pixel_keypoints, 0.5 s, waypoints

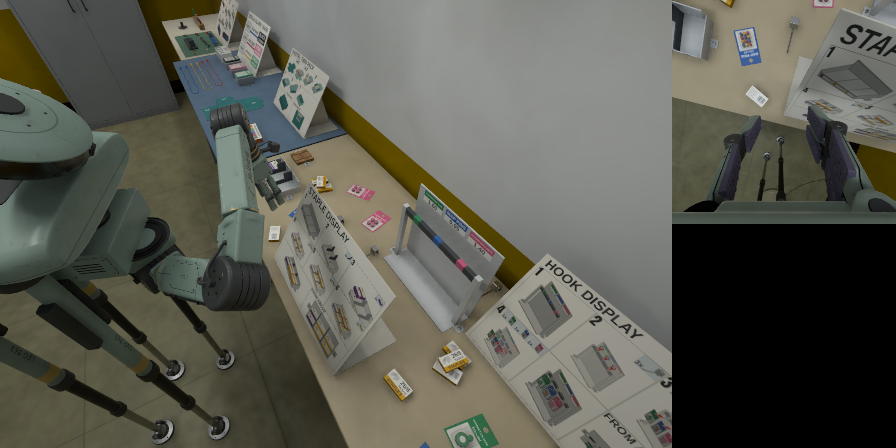R -188 -77 898, 18 60 78, 68 50 -54, 58. Base. Camera 847, -2 -68 -73

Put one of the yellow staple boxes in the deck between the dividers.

R428479369446513383446548361 B500500500
